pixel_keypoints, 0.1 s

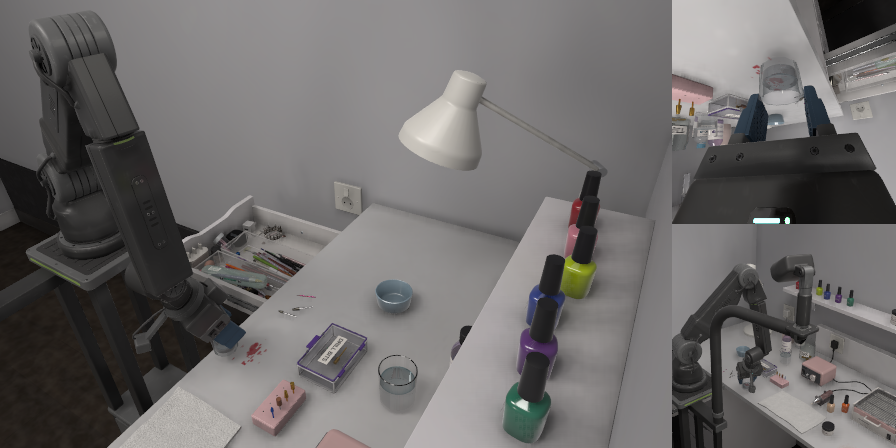R -189 178 861, 46 55 70, -58 -41 70, 46. Camera 670, -5 -84 -54

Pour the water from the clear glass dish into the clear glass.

R357603475410663484393635477
